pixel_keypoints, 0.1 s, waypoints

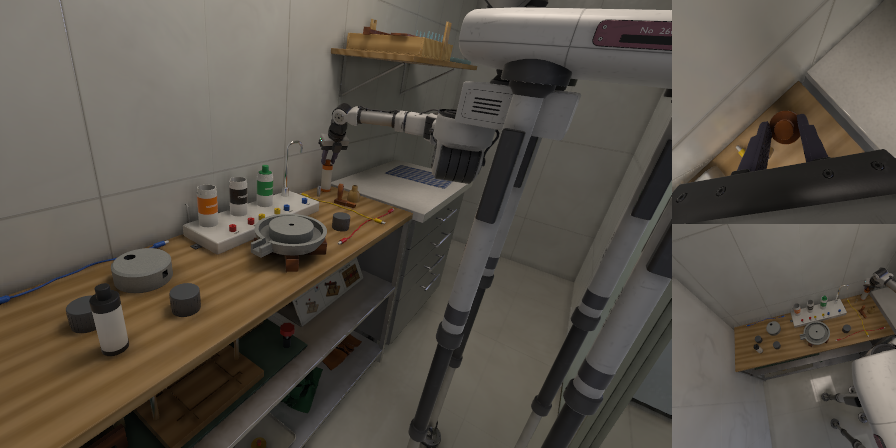R -33 -266 1472, -26 65 71, 91 -9 41, 34. Base. Camera 1325, 10 -90 -43

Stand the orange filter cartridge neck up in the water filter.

R498369500489405505493404495 B500499500
